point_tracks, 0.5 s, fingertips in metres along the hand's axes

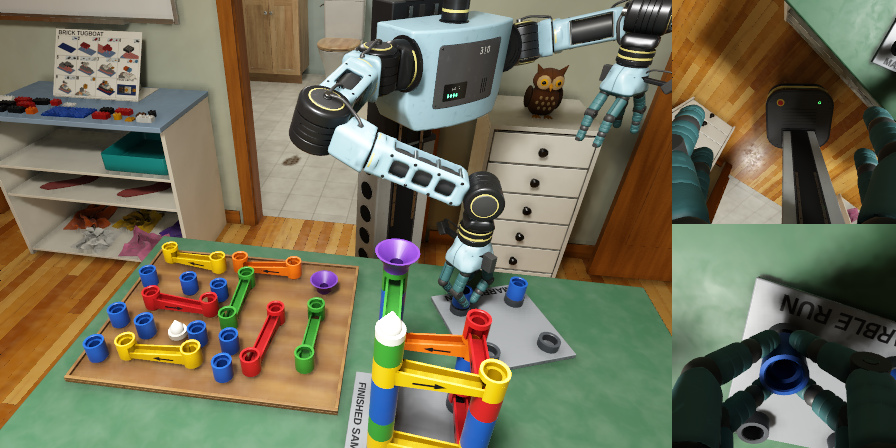R 248 137 896, 0 83 55, 86 -28 42, 6, tips 19 -10 130, 19 12 130, -19 11 130, -19 -11 130. L 558 -190 936, -1 83 55, -84 29 -45, 112, tips 19 66 131, 19 -66 131, -19 -66 131, -19 66 131. Base. Camera 661, 1 -83 -55
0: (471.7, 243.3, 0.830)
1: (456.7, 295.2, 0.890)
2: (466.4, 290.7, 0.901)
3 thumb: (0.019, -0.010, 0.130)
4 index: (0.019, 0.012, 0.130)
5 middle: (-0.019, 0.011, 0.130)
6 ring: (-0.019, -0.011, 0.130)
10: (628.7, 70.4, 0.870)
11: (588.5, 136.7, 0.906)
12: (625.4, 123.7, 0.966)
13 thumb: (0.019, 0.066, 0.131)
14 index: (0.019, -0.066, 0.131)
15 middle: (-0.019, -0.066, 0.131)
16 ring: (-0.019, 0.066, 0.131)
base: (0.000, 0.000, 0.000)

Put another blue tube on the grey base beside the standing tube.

0: (470.6, 247.9, 0.836)
1: (456.8, 298.5, 0.898)
2: (464.3, 295.0, 0.907)
3 thumb: (0.019, 0.000, 0.125)
4 index: (0.019, -0.004, 0.123)
5 middle: (-0.019, -0.006, 0.122)
6 ring: (-0.019, 0.006, 0.122)
10: (628.8, 70.5, 0.870)
11: (588.5, 136.8, 0.907)
12: (625.4, 123.8, 0.966)
